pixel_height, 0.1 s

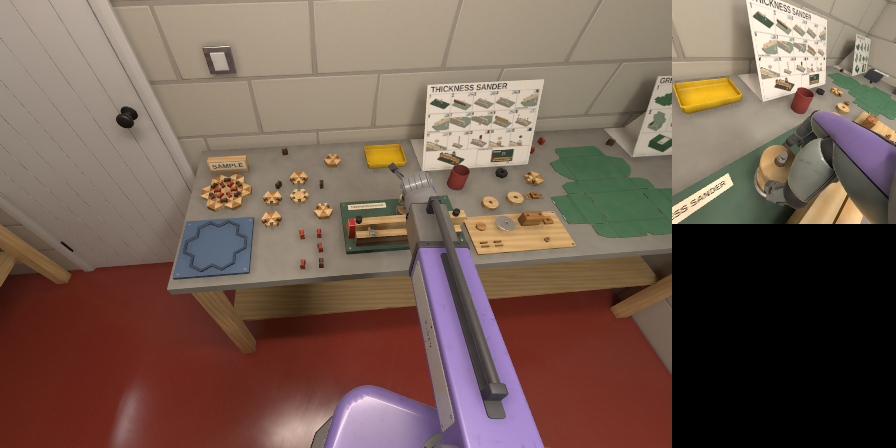R 234 735 662, -24 93 28, 81 3 58, 26, tips 14 13 122, 15 75 123, 7 32 69, -8 29 64, -17 31 56. Base. Camera 828, 0 80 60, 100 0 0

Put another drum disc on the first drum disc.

R407202070500500500485t502518497i502479497m500500501r500500499l501499502 B500500500
